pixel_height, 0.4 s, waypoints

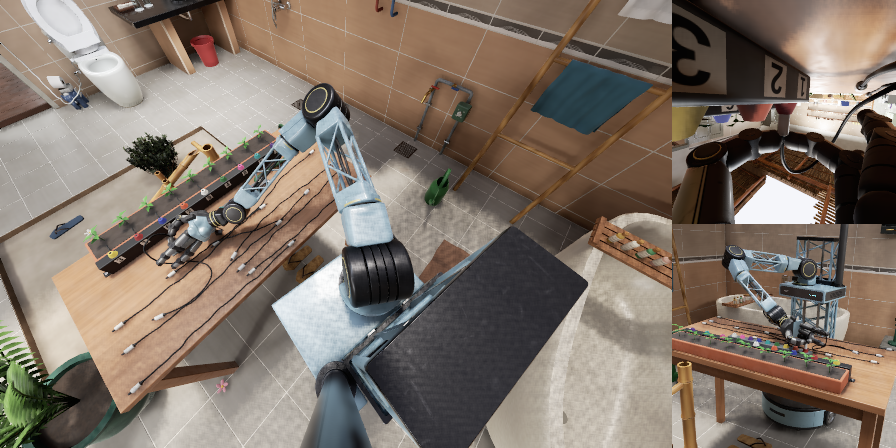R -619 752 365, -93 23 -30, 30 0 -95, 1, tips 0 -15 157, 30 102 172, 0 10 159, -30 108 170. Base. Camera 831, 0 87 49, 100 0 0

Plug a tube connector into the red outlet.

R170235091501500500551t500476503i500523485m500526501r500513491 B500500500
